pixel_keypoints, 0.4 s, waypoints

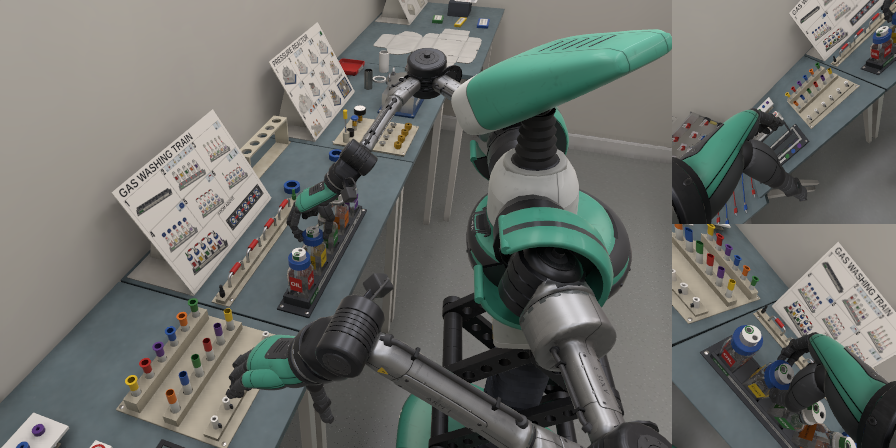R -54 24 1233, 2 79 61, -100 0 4, 41, tips 15 19 124, 24 74 125, 6 74 125, -10 43 56, -22 42 51. L -63 225 703, 3 79 62, 86 29 -41, 96, tips 15 12 123, 21 -106 124, 4 -106 125, -13 -107 122, -28 -104 102. Base. Camera 908, -2 -79 -62

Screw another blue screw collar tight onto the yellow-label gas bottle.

R472449501481521490470507512t502530491i498484496m500485495r500499500l500500500 L443664500 B500500500
